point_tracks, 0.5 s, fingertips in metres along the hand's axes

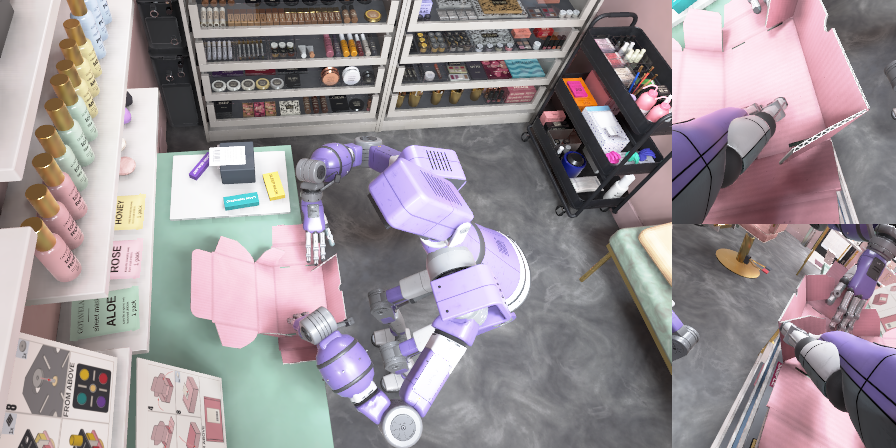R -62 38 1554, -8 55 83, 11 84 -54, 27, tips 55 104 75, 26 140 101, 4 152 103, -18 145 97. L -59 332 1363, 8 79 61, 44 52 -73, 29, tips 55 -104 74, 27 -143 97, 4 -153 102, -17 -145 98. Base. Camera 2180, 8 -53 -84
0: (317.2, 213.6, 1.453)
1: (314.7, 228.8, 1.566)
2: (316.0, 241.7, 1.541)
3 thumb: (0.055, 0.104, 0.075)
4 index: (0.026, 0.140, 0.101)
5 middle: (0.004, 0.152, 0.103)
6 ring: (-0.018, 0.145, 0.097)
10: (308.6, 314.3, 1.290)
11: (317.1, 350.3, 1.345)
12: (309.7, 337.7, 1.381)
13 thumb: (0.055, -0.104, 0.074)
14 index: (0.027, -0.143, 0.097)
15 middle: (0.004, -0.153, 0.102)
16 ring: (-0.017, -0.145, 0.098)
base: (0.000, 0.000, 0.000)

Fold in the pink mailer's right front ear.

0: (317.8, 208.4, 1.461)
1: (315.2, 224.3, 1.574)
2: (316.4, 237.3, 1.547)
4 index: (0.027, 0.145, 0.095)
5 middle: (0.004, 0.154, 0.102)
6 ring: (-0.017, 0.145, 0.097)
10: (308.0, 315.2, 1.297)
11: (316.6, 350.1, 1.353)
12: (311.6, 341.9, 1.379)
13 thumb: (0.056, -0.104, 0.074)
14 index: (0.027, -0.143, 0.098)
15 middle: (0.004, -0.141, 0.114)
16 ring: (-0.017, -0.145, 0.097)
